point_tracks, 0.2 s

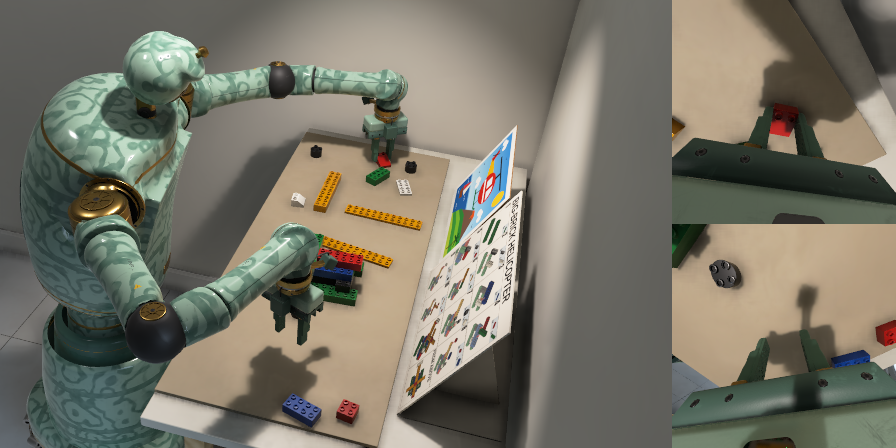R -86 205 1407, -6 80 60, 80 40 -45, 43. L 125 -188 2017, -7 80 60, 93 -17 32, 30. Base. Camera 1084, 7 -80 -60
0: (291.7, 283.0, 1.335)
1: (277.4, 322.6, 1.421)
2: (303.1, 337.9, 1.392)
10: (385.2, 115.9, 1.945)
11: (388.9, 153.3, 2.025)
12: (372.1, 155.8, 2.009)
base: (0.000, 0.000, 0.000)

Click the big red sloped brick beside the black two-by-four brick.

0: (291.7, 283.1, 1.335)
1: (277.4, 322.7, 1.421)
2: (303.1, 338.0, 1.392)
10: (385.7, 112.6, 1.938)
11: (384.3, 151.0, 2.013)
12: (377.6, 152.0, 2.007)
